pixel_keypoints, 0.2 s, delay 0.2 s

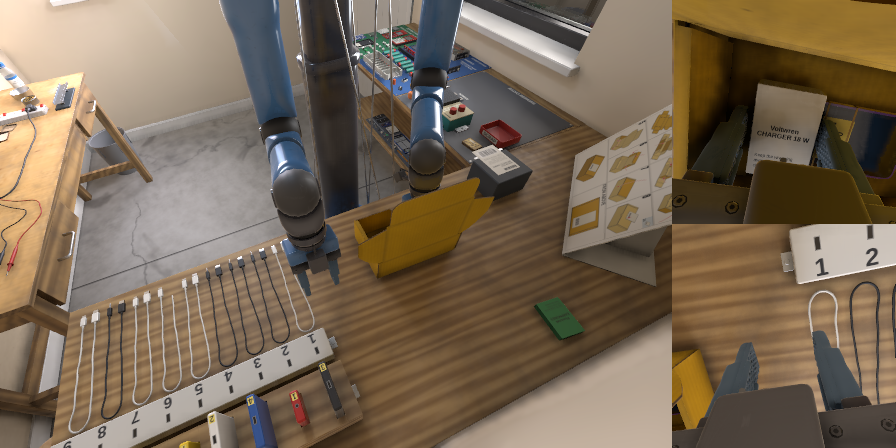R -32 118 628, 14 75 64, -92 34 -19, 51. L 225 19 808, 13 73 67, -93 33 -18, 63. Base. Camera 688, -6 -62 -78

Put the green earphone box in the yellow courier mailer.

R472522500499575500467594500 L591416422 B500500500
